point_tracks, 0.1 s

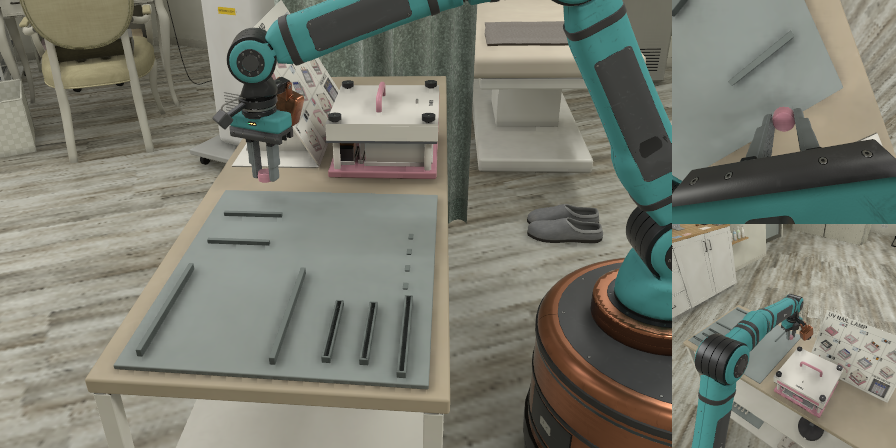R -134 -98 1324, 5 87 48, -87 -20 45, 28. Camera 610, -5 -87 -48
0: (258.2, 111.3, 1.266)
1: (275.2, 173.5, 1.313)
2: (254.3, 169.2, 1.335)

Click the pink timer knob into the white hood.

0: (275.0, 75.8, 1.255)
1: (289.5, 139.3, 1.304)
2: (272.3, 136.4, 1.322)
